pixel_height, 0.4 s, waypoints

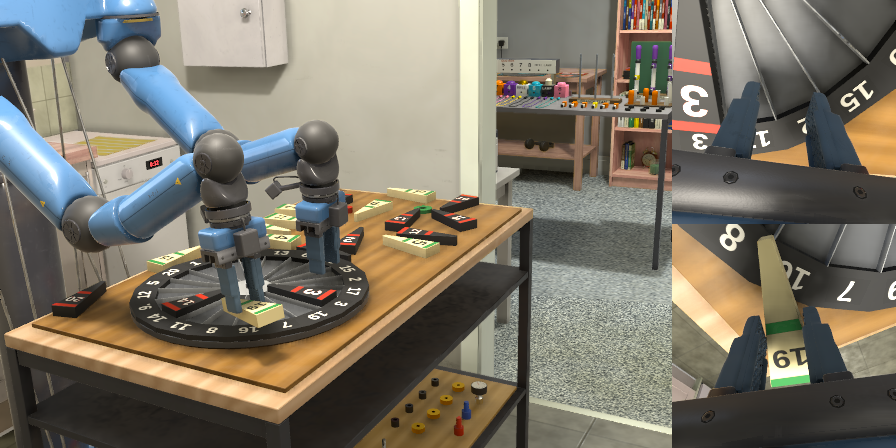R -162 477 1195, 11 99 -7, 75 -4 66, 33. L -44 496 1413, 1 100 9, 51 -9 86, 40. Base. Camera 569, -1 29 96, 100 5 0

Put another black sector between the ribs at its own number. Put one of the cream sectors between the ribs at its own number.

R271279093501500494492 L373238072495498500500 B500500500
